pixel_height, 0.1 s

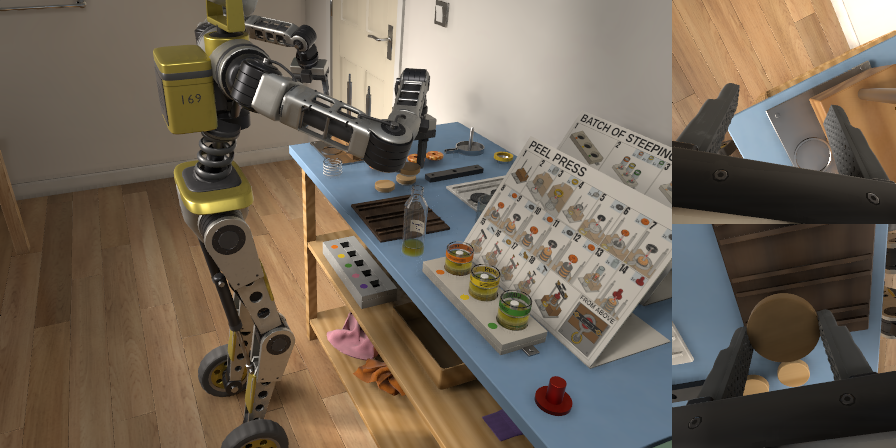R 183 574 1313, 0 100 0, -92 0 -39, 54. L -70 546 1829, 12 91 39, 96 0 -28, 72. Base. Camera 716, 0 49 87, 100 0 0

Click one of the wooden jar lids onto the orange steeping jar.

R420172142500500500489 L313092170 B500500500
